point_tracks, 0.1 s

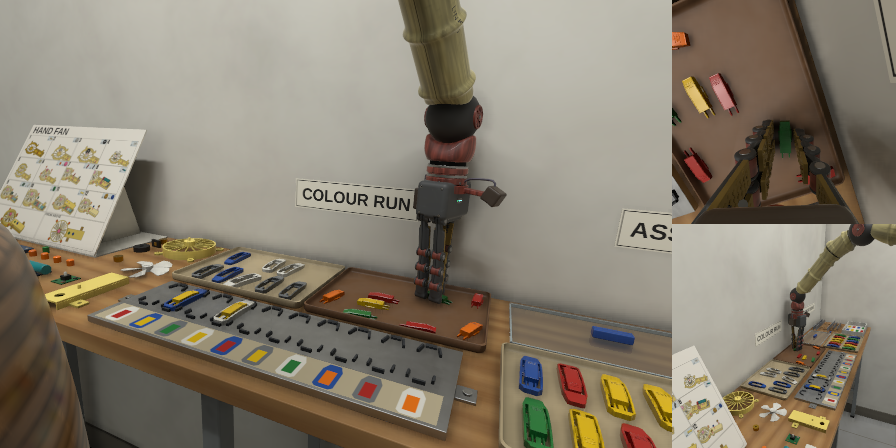R 167 105 648, -5 97 22, 67 -13 73, 25. Base. Camera 267, 4 -97 -22
0: (440.9, 215.6, 0.622)
1: (426.9, 288.0, 0.631)
2: (439.4, 281.5, 0.664)
base: (0.000, 0.000, 0.000)

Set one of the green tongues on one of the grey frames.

0: (440.6, 215.7, 0.622)
1: (429.0, 286.7, 0.638)
2: (437.0, 282.4, 0.659)
